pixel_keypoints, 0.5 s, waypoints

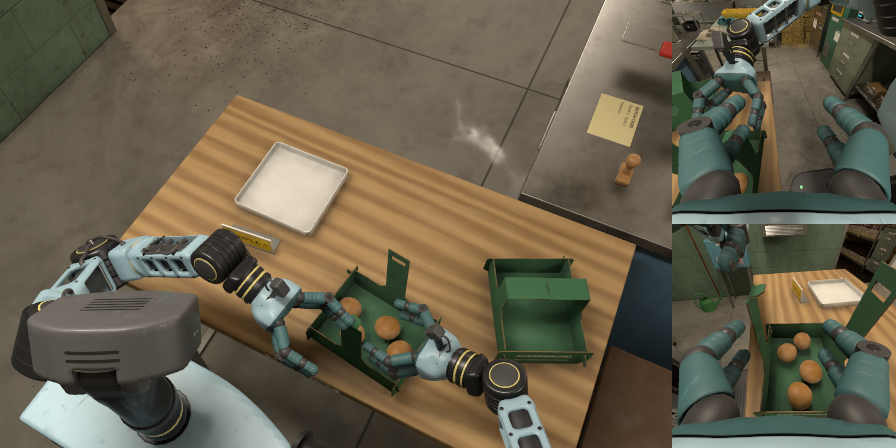R 91 187 1044, -75 -28 60, 59 -70 41, 79, tips 19 -48 131, 19 47 131, -19 48 131, -19 -48 131. L -16 191 951, 77 63 -2, -58 70 -41, 80, tips 18 48 131, 19 -48 131, -19 -48 131, -19 48 131. Base. Camera 1159, -3 -53 -85

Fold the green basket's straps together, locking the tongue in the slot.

R661582541587587545617525545t500499499i500500500m500500500r500500500 L432622527467732535505657535t500500500i500500500m500499500r500500500 B500500500
